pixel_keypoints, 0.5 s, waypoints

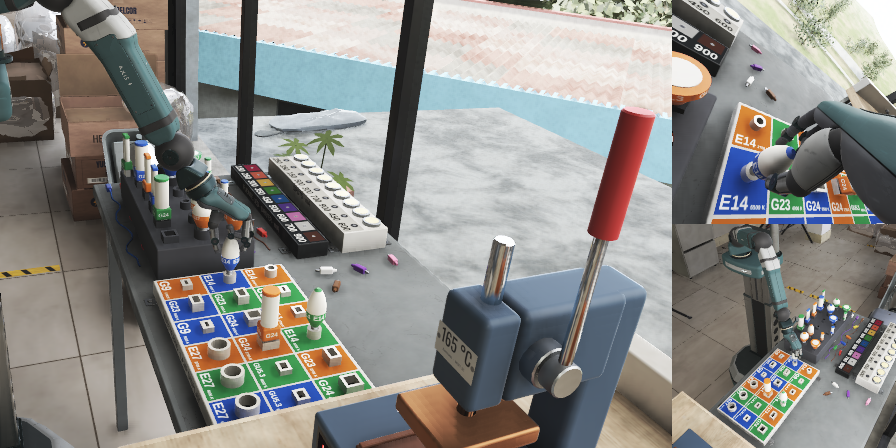R -220 48 1431, -9 90 42, 100 8 3, 22, tips 9 20 125, 21 71 125, 7 45 69. Base. Camera 787, 10 -90 -42

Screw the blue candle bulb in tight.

R397454500390532500400533500t496521499i505479497m500500499 B500500500
